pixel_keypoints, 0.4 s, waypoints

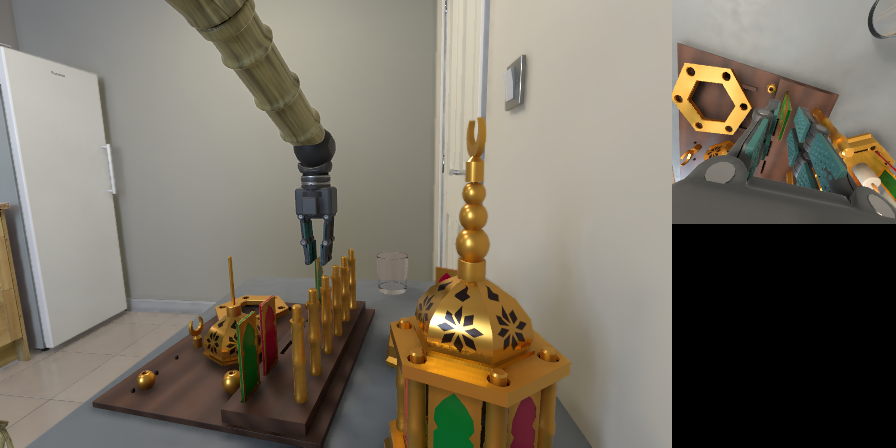R -39 67 776, 3 99 16, 97 2 -26, 22. Base. Camera 334, -3 -99 -16

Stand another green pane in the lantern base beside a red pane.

R480474503473554503491555503 B500500500
